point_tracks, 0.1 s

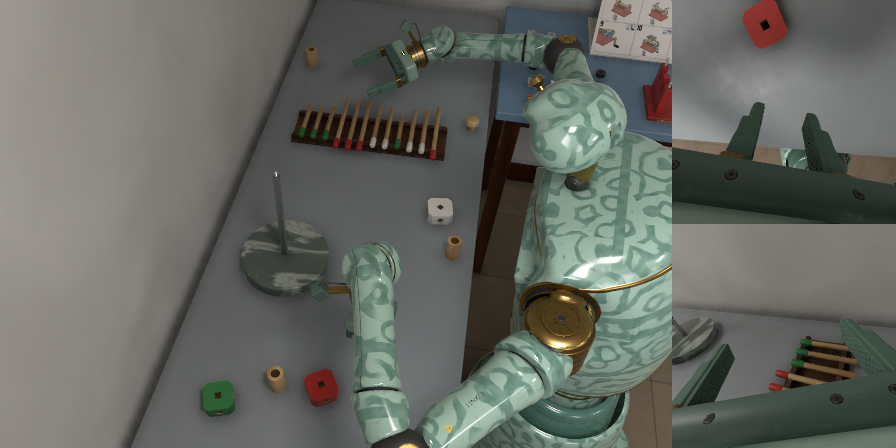R 72 -366 1645, -93 37 4, -27 -74 61, 110. L 57 201 1192, 1 63 77, 33 -73 60, 40. Base. Camera 1232, -1 -63 -77
0: (408.8, 57.4, 1.641)
1: (372.0, 92.1, 1.605)
2: (356.2, 60.5, 1.685)
10: (368.7, 298.1, 1.099)
11: (371.7, 320.7, 1.210)
12: (361.7, 348.7, 1.174)
base: (0.000, 0.000, 0.000)

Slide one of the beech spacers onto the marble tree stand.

0: (408.8, 57.4, 1.641)
1: (372.0, 92.2, 1.606)
2: (356.3, 60.6, 1.685)
10: (368.9, 298.2, 1.099)
11: (371.8, 320.7, 1.210)
12: (361.8, 348.7, 1.174)
base: (0.019, -0.003, -0.047)
